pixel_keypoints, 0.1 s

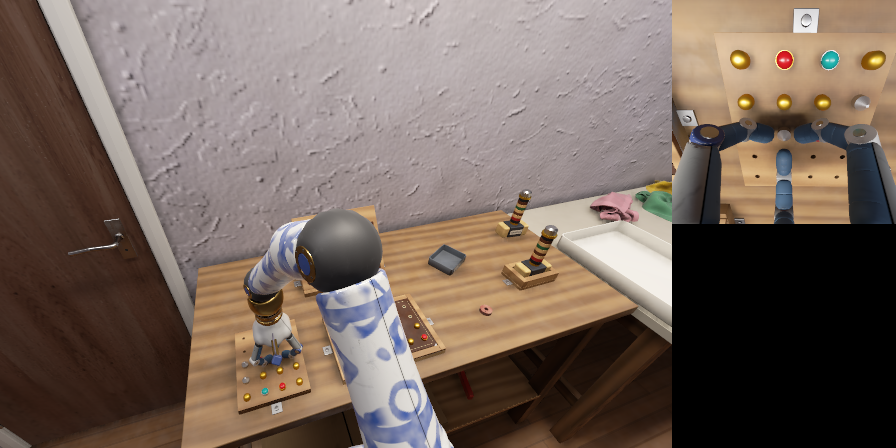R -148 327 752, 1 82 57, -98 -12 18, 25, tips 0 -20 133, 18 10 132, -17 10 133. Base. Camera 729, 0 -82 -57

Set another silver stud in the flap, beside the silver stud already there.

R436652510448699510435695508t500503500i498499500m503498500 B500500500
